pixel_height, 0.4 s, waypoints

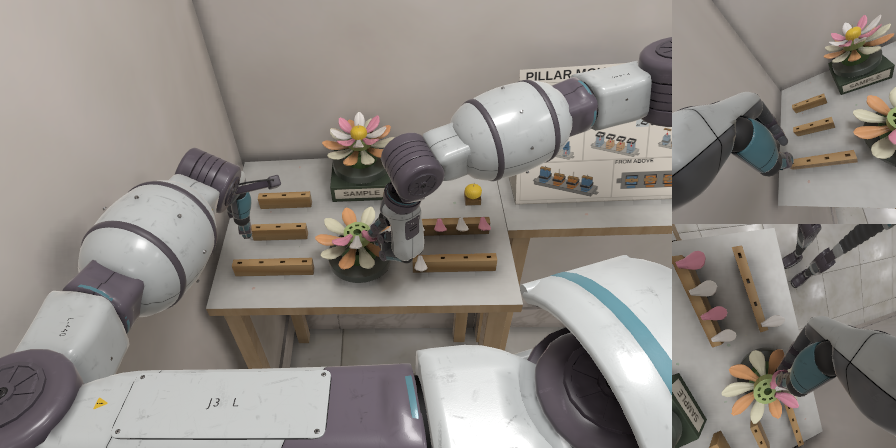R -5 812 724, -53 66 53, 31 74 -60, 0, tips 22 46 153, 25 66 155, 9 56 79. L -266 757 740, 0 100 0, 25 0 -97, 5, tips 21 -40 153, 24 -76 155, 8 -55 93. Base. Camera 928, -8 72 69, 99 11 0

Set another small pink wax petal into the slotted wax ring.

R376238113497500497500t503511497i501488496m500500500 L244223170500500500499t500500500i501501500m500501499 B500500500
